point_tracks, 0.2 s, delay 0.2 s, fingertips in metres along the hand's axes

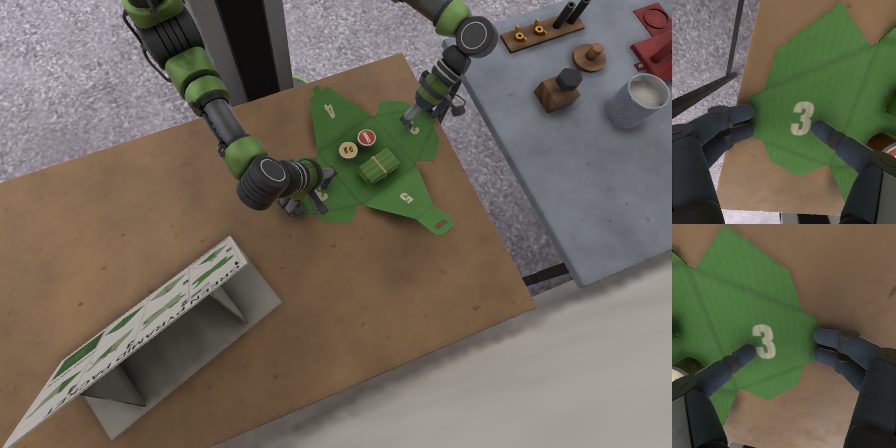R -58 -64 944, 7 23 97, -79 61 -8, 59, tips 0 -38 136, 12 38 136, -12 38 136. L 206 -258 1007, -11 36 93, -78 55 -30, 59, tips 0 37 136, 12 -39 137, -12 -39 137. Base. Camera 1655, 2 -29 -96
0: (302.3, 178.1, 0.827)
1: (323.7, 185.1, 0.947)
2: (296.6, 205.7, 0.940)
3 thumb: (0.000, -0.038, 0.136)
4 index: (0.012, 0.038, 0.136)
5 middle: (-0.012, 0.038, 0.136)
10: (434.2, 86.7, 0.896)
11: (406.4, 126.6, 0.996)
12: (429.3, 111.7, 1.019)
13 thumb: (0.000, 0.037, 0.136)
14 index: (0.012, -0.039, 0.137)
15 middle: (-0.012, -0.039, 0.137)
base: (0.000, 0.000, 0.000)

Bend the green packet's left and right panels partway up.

0: (301.1, 178.1, 0.824)
1: (322.9, 184.9, 0.943)
2: (298.3, 204.0, 0.939)
3 thumb: (0.000, -0.033, 0.130)
4 index: (0.012, 0.036, 0.137)
5 middle: (-0.012, 0.035, 0.137)
10: (435.3, 85.3, 0.894)
11: (407.5, 125.1, 0.992)
12: (428.1, 112.1, 1.016)
13 thumb: (0.000, 0.032, 0.130)
14 index: (0.012, -0.036, 0.137)
15 middle: (-0.012, -0.036, 0.137)
